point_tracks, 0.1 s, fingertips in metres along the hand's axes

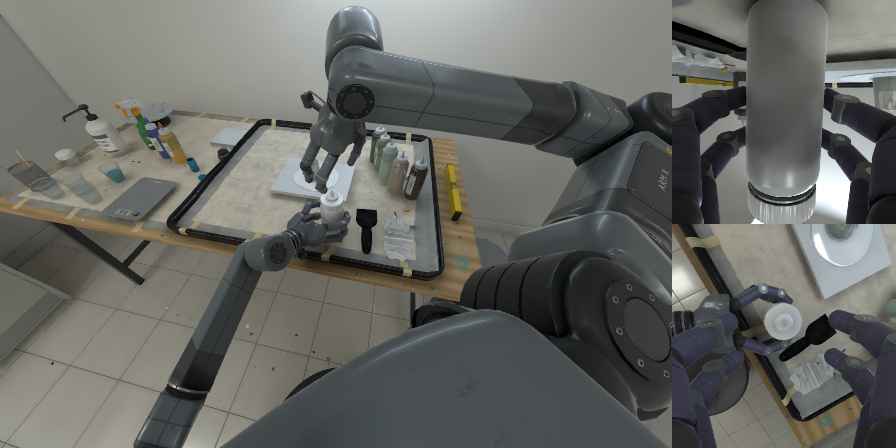R -12 -135 563, -14 40 91, 61 -69 40, 90, tips 22 -55 176, 22 54 176, -22 54 176, -22 -55 175. L -7 -27 732, 55 -36 75, -81 -45 38, 63, tips 22 42 175, 22 -41 175, -22 -37 175, -22 38 175. Camera 1403, 0 -65 -76
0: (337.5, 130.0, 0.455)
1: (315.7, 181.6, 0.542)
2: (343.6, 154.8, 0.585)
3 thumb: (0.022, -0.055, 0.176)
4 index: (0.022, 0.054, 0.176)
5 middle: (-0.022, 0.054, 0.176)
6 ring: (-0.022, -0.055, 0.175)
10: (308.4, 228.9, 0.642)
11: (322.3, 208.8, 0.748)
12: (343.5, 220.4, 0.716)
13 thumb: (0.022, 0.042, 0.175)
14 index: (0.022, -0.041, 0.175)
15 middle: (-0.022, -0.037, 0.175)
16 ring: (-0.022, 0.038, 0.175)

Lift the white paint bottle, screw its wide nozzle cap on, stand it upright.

0: (337.5, 130.0, 0.455)
1: (315.7, 181.6, 0.542)
2: (343.6, 154.7, 0.585)
4 index: (0.022, 0.054, 0.175)
5 middle: (-0.022, 0.055, 0.176)
10: (308.4, 228.6, 0.641)
11: (324.1, 209.6, 0.744)
12: (341.6, 219.1, 0.718)
13 thumb: (0.022, 0.021, 0.170)
14 index: (0.022, -0.012, 0.169)
15 middle: (-0.022, -0.011, 0.168)
16 ring: (-0.022, 0.011, 0.167)
